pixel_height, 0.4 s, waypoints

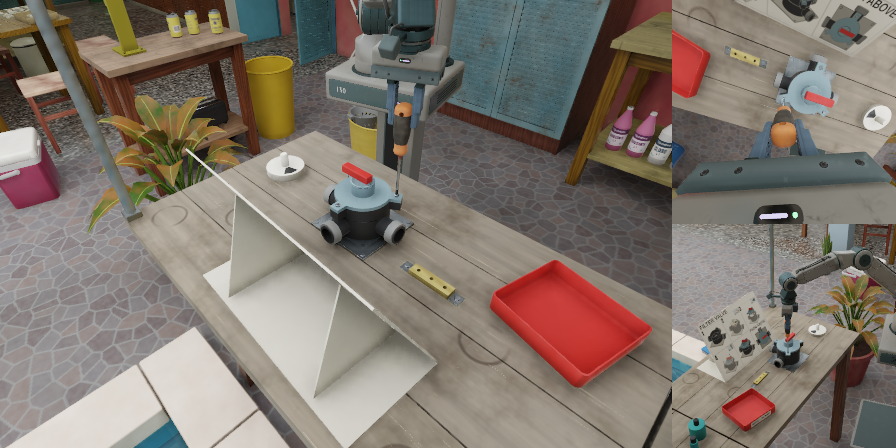R 109 318 661, 0 100 1, -92 -1 39, 30. Camera 581, -2 65 76, 100 3 0

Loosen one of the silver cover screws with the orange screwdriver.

R403117263499385499490
